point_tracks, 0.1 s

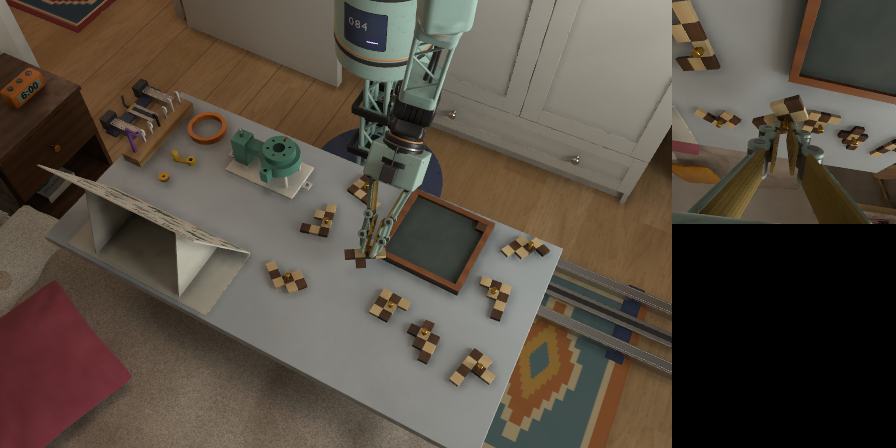R 80 48 1472, -26 89 37, 90 37 -25, 11. Camera 1350, -1 -56 -83
0: (385.4, 196.3, 1.427)
1: (363.8, 241.3, 1.476)
2: (376.2, 246.4, 1.468)

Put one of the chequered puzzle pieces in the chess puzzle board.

0: (389.4, 183.2, 1.445)
1: (379.0, 232.5, 1.487)
2: (387.6, 233.7, 1.484)
